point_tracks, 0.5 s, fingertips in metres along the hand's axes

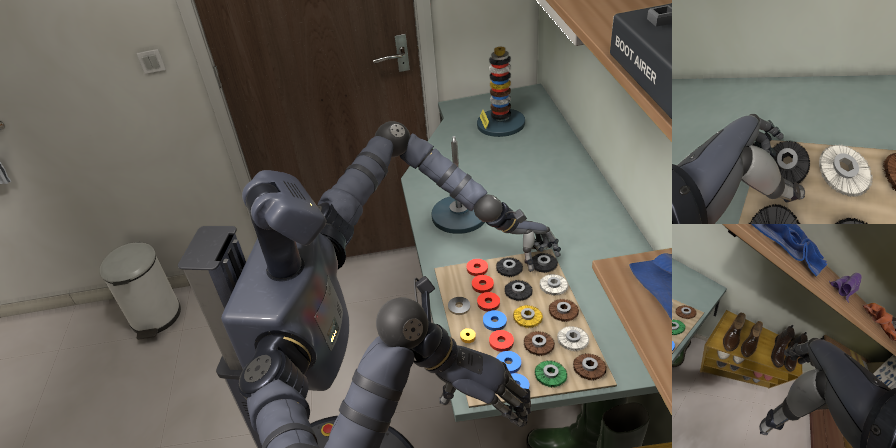R 231 280 990, 18 76 62, 96 0 -28, 96, tips 15 -12 123, 21 106 124, 4 106 125, -13 107 122, -28 104 102. L 566 96 1704, 36 92 18, -87 40 -29, 54, tips 15 1 125, 15 -92 126, 6 -44 74, -10 -41 66, -21 -39 60. Camera 1256, -18 -76 -62
0: (479.1, 352.1, 0.915)
1: (444.4, 397.5, 1.006)
2: (519.9, 403.5, 0.973)
3 thumb: (0.015, -0.012, 0.123)
4 index: (0.021, 0.106, 0.124)
5 middle: (0.004, 0.106, 0.125)
6 ring: (-0.013, 0.107, 0.122)
7 little: (-0.028, 0.104, 0.102)
10: (530.0, 217.7, 1.682)
11: (533.0, 263.9, 1.693)
12: (553.9, 252.6, 1.715)
13 thumb: (0.015, 0.001, 0.125)
14 index: (0.015, -0.092, 0.126)
15 middle: (0.006, -0.044, 0.074)
16 ring: (-0.010, -0.041, 0.066)
17 little: (-0.021, -0.039, 0.060)

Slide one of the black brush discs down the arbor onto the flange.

0: (478.7, 352.0, 0.915)
1: (444.1, 397.3, 1.005)
2: (519.6, 403.4, 0.973)
10: (529.9, 218.0, 1.684)
11: (534.3, 263.4, 1.696)
12: (552.4, 253.6, 1.715)
13 thumb: (0.015, -0.006, 0.125)
14 index: (0.015, -0.084, 0.126)
16 ring: (-0.010, -0.040, 0.066)
